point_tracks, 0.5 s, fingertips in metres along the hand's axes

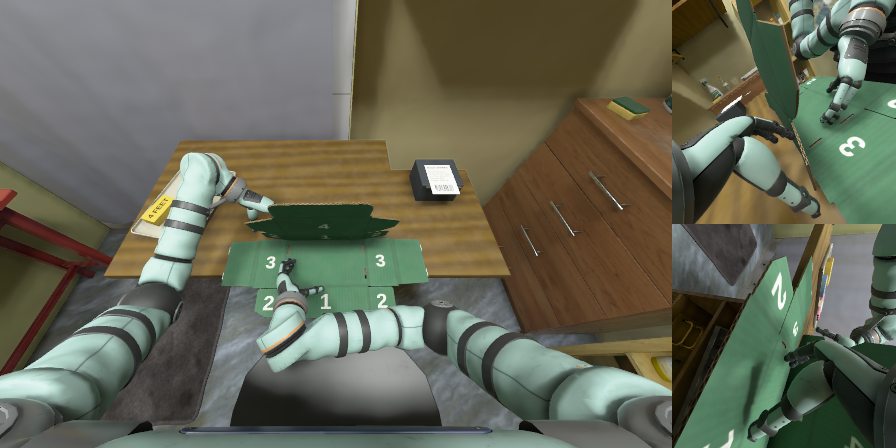R -76 130 558, 49 -12 86, -77 -52 37, 81, tips 13 -11 103, 18 89 104, 4 90 106. L -168 9 594, 14 71 69, -99 8 12, 79, tips 13 11 103, 30 -72 107, 3 -90 105. Base. Head 0 48. Camera 1317, 0 -54 -84
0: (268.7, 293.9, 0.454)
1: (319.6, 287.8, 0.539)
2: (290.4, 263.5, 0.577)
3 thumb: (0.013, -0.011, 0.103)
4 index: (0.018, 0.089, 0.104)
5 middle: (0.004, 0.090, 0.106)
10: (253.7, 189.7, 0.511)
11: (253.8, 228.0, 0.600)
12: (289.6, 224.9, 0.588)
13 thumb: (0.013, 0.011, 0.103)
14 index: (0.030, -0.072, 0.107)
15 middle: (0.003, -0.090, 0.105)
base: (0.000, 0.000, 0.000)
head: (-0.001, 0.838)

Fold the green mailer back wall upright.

0: (270.0, 294.8, 0.462)
1: (319.7, 288.0, 0.546)
2: (293.3, 266.8, 0.584)
3 thumb: (0.014, -0.011, 0.103)
4 index: (0.030, 0.066, 0.108)
10: (255.4, 186.6, 0.527)
11: (255.5, 225.9, 0.612)
12: (290.8, 222.2, 0.599)
13 thumb: (0.013, 0.011, 0.104)
14 index: (0.018, -0.089, 0.104)
15 middle: (0.004, -0.090, 0.105)
